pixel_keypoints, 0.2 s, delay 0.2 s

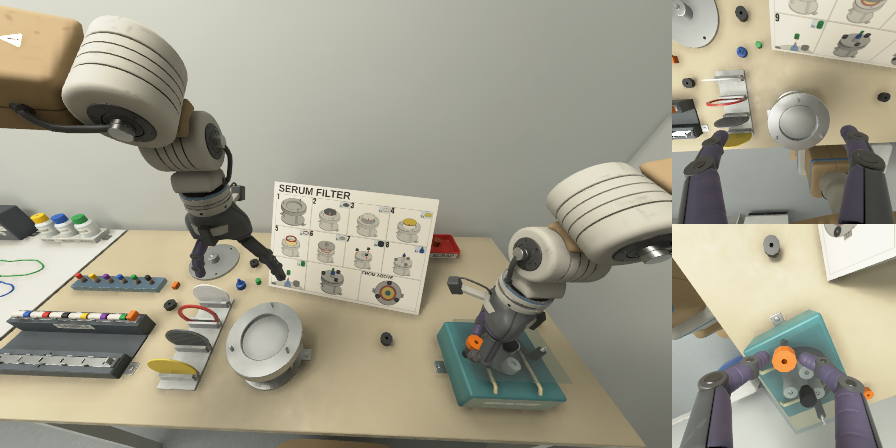R 259 219 413, 0 78 63, 53 -53 66, 33, tips 0 -25 146, 0 25 147. L -175 89 407, 0 78 63, 100 3 -3, 126, tips 0 75 146, 0 -74 147. Base. Camera 554, 0 -78 -63

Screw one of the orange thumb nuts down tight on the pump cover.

R669622501639687519639664484t500514496i500481494 L382493500443573500364569500 B500500500
